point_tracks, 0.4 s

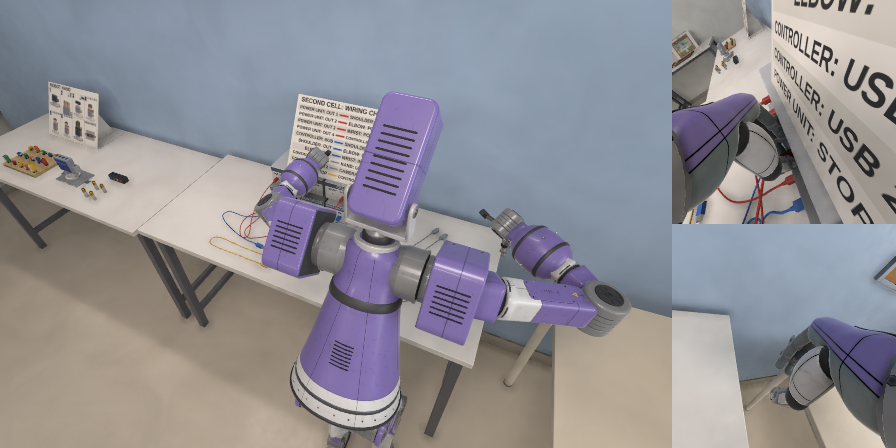R 551 84 1218, 1 66 76, 90 -34 28, 25, tips 15 27 124, 24 67 125, 7 66 125, -10 41 66. L -139 -155 1594, 8 65 76, 89 30 -35, 7, tips 15 -35 124, 23 -58 125, 8 -57 124, -10 -43 55. Base. Camera 1113, -3 -72 -69
0: (521.8, 224.8, 1.127)
1: (502.7, 251.9, 1.212)
2: (513.7, 246.9, 1.224)
3: (0.015, 0.027, 0.124)
4: (0.024, 0.067, 0.125)
5: (0.007, 0.066, 0.125)
6: (-0.010, 0.041, 0.066)
10: (297.1, 163.8, 1.503)
11: (304.3, 186.7, 1.589)
12: (298.8, 184.9, 1.599)
13: (0.015, -0.035, 0.124)
14: (0.023, -0.058, 0.125)
15: (0.008, -0.057, 0.124)
16: (-0.010, -0.043, 0.055)
base: (0.000, 0.000, 0.000)

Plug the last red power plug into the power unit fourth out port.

0: (521.8, 224.8, 1.127)
1: (502.6, 251.9, 1.211)
2: (513.7, 246.8, 1.224)
3: (0.015, 0.026, 0.124)
4: (0.024, 0.066, 0.125)
10: (296.7, 163.9, 1.503)
11: (303.3, 186.6, 1.590)
12: (299.1, 185.3, 1.597)
13: (0.014, -0.035, 0.124)
14: (0.023, -0.057, 0.125)
15: (0.008, -0.056, 0.124)
16: (-0.010, -0.043, 0.056)
base: (0.000, 0.000, 0.001)
